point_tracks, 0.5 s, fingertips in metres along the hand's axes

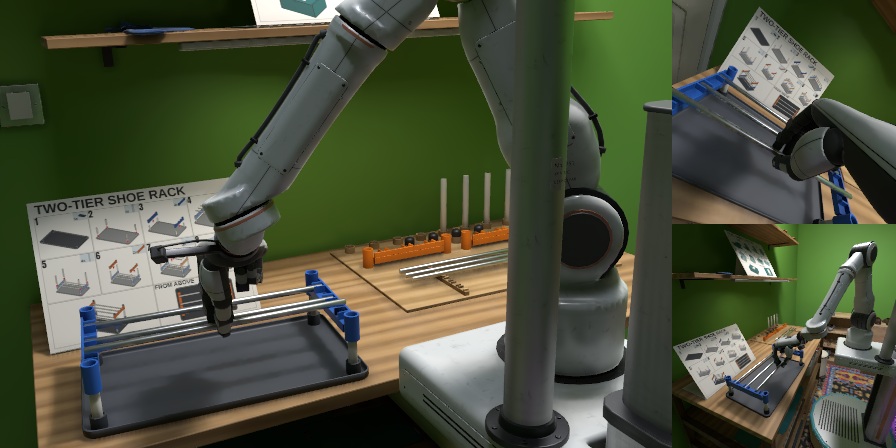R -186 158 1143, 0 89 45, -32 -43 85, 6, tips 22 53 177, 35 79 178, 9 81 177, -15 61 79, -31 59 72. Base. Camera 602, -4 -96 -29
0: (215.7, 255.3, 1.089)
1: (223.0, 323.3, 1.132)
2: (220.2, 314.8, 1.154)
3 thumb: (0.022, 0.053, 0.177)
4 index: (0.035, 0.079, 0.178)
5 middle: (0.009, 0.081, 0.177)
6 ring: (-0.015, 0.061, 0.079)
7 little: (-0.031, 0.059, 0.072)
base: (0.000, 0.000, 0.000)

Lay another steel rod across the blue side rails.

0: (216.6, 266.0, 1.095)
1: (223.5, 332.3, 1.140)
2: (221.3, 325.5, 1.157)
3 thumb: (0.026, 0.079, 0.167)
4 index: (0.031, 0.065, 0.173)
5 middle: (0.008, 0.069, 0.171)
6 ring: (-0.015, 0.062, 0.079)
7 little: (-0.030, 0.059, 0.072)
